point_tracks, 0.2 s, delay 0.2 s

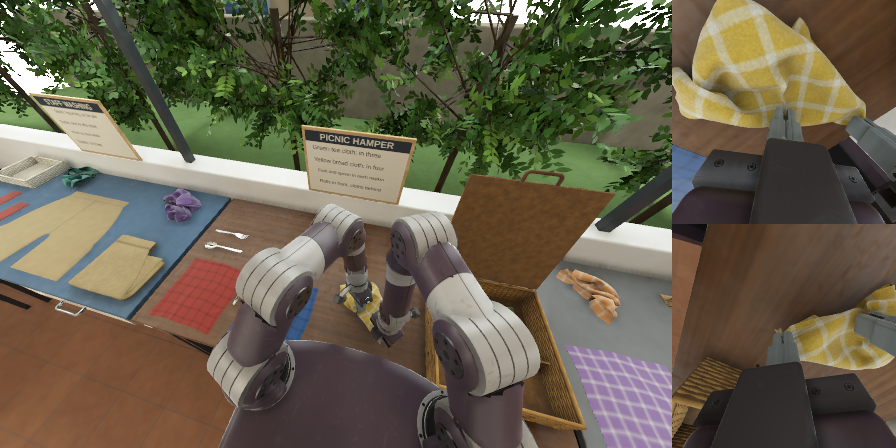R 150 372 741, 0 67 74, -50 -65 58, 3. L 91 307 822, 13 82 56, 48 44 -76, 4. Base. Head 15 48. Camera 878, 0 -67 -74
0: (386.7, 323.2, 0.652)
1: (382.5, 338.6, 0.734)
2: (378.2, 332.2, 0.747)
10: (357.1, 285.0, 0.755)
11: (361.6, 309.1, 0.813)
12: (357.8, 304.3, 0.831)
base: (0.000, 0.000, 0.000)
head: (0.262, 0.839)

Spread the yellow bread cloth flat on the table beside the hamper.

0: (388.0, 326.2, 0.650)
1: (384.0, 341.7, 0.731)
2: (379.2, 334.4, 0.746)
10: (358.4, 287.7, 0.754)
11: (363.1, 311.9, 0.811)
12: (359.0, 306.6, 0.831)
